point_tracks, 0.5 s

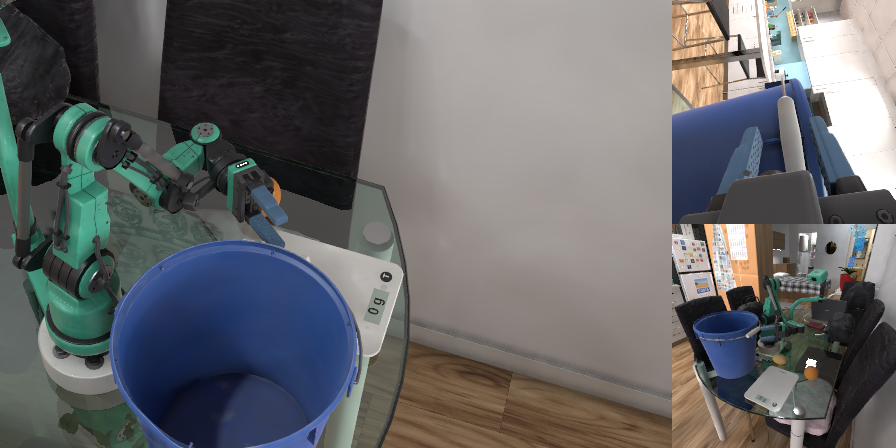R -76 6 1312, 56 66 -51, 10 -66 -74, 40. Camera 1275, 8 -61 -79
0: (227.0, 168.3, 1.374)
1: (273.4, 243.2, 1.335)
2: (276.1, 212.0, 1.290)

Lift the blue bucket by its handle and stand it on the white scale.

0: (223.2, 177.3, 1.361)
1: (269.2, 253.8, 1.322)
2: (271.7, 222.9, 1.278)
